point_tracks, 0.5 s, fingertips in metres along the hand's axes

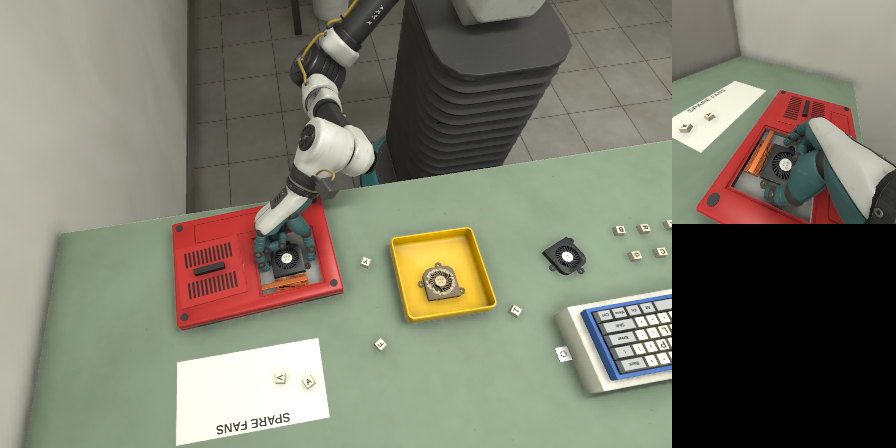R -89 65 737, 14 83 54, -97 23 -10, 45, tips 15 5 124, 15 88 125, 6 44 72, -10 41 61, -21 39 56. Base. Camera 708, -2 -46 -89
0: (271.1, 202.3, 0.672)
1: (303.6, 254.7, 0.740)
2: (268.3, 263.2, 0.733)
3 thumb: (0.015, 0.005, 0.124)
4 index: (0.015, 0.088, 0.125)
5 middle: (0.006, 0.044, 0.072)
6 ring: (-0.010, 0.041, 0.061)
7 little: (-0.021, 0.039, 0.056)
base: (0.000, 0.000, 0.000)

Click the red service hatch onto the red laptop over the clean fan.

0: (246.9, 190.8, 0.643)
1: (283.9, 247.6, 0.709)
2: (243.9, 256.7, 0.701)
3 thumb: (0.014, 0.002, 0.124)
4 index: (0.015, 0.092, 0.125)
5 middle: (0.006, 0.044, 0.074)
6 ring: (-0.010, 0.040, 0.065)
7 little: (-0.021, 0.039, 0.060)
